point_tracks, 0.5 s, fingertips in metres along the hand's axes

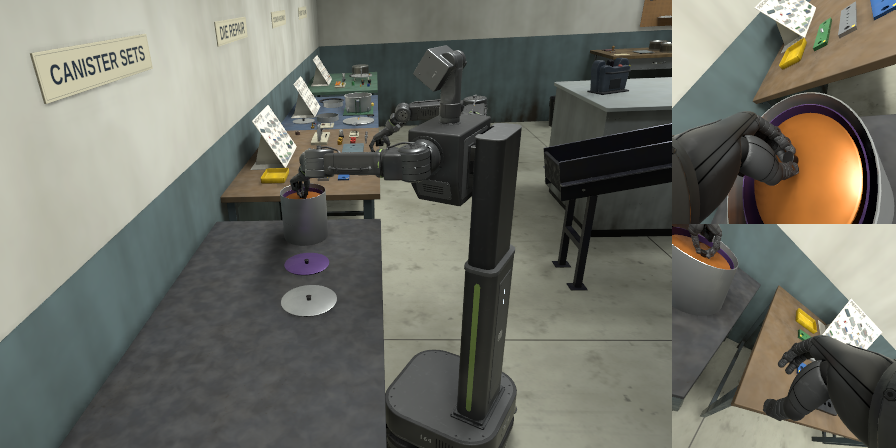R 196 -313 2202, 5 91 41, -94 -10 33, 44, tips 13 11 104, 20 68 105, 5 67 105, -8 34 55, -18 33 50. L -134 -117 2027, 4 90 43, 65 31 -70, 8, tips 13 -27 105, 20 -48 106, 6 -46 105, -9 -36 47, -18 -35 43. Base. Camera 908, -5 -91 -41
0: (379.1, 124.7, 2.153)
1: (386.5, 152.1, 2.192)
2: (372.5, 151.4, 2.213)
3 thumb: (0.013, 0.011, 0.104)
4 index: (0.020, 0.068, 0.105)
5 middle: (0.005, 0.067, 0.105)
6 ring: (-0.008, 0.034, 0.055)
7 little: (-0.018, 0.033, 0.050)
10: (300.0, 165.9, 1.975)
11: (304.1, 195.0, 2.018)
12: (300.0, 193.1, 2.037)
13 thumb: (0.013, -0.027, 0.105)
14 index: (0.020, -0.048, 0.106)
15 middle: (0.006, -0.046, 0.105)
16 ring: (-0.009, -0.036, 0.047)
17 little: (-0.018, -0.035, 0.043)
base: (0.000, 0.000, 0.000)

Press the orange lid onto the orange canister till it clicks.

0: (379.2, 124.6, 2.153)
1: (386.7, 152.1, 2.191)
2: (372.6, 151.3, 2.212)
6 ring: (-0.009, 0.034, 0.055)
10: (300.4, 168.4, 1.978)
11: (303.9, 197.1, 2.024)
12: (300.9, 195.8, 2.038)
13 thumb: (0.014, -0.040, 0.101)
14 index: (0.018, -0.041, 0.103)
15 middle: (0.005, -0.040, 0.103)
16 ring: (-0.009, -0.035, 0.047)
